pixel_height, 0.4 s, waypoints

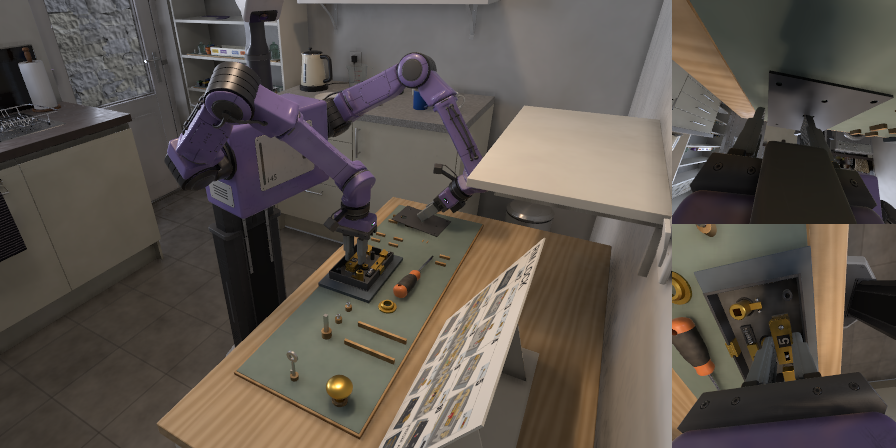R 33 625 916, 0 100 -1, -86 0 51, 25. L 262 643 1172, -56 73 38, -57 -1 -82, 53. Base. Camera 679, -1 50 87, 100 3 0

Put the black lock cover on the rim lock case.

R355255054500500500490 L426211035499500501484 B500500500
